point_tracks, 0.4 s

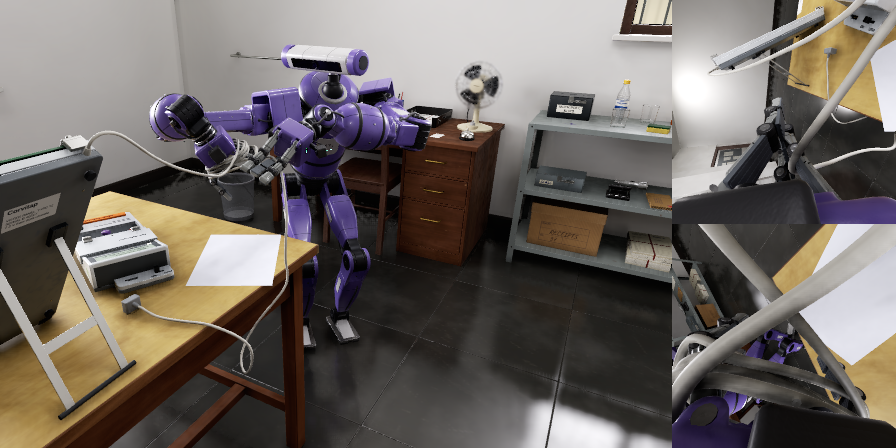R -249 -111 1341, 50 66 56, -81 58 4, 106. L -178 -117 1105, -55 60 -58, -15 62 77, 0. Camera 1376, 1 -92 -40
0: (217.3, 150.1, 1.274)
1: (263.2, 169.4, 1.339)
2: (226.5, 195.9, 1.343)
10: (288.4, 145.1, 1.176)
11: (256.5, 174.7, 1.113)
12: (256.7, 168.6, 1.098)

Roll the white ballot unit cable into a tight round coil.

0: (206.9, 153.9, 1.273)
1: (250.4, 183.7, 1.310)
2: (207.9, 203.2, 1.320)
10: (287.2, 140.5, 1.213)
11: (260.1, 159.7, 1.123)
12: (261.8, 152.2, 1.111)
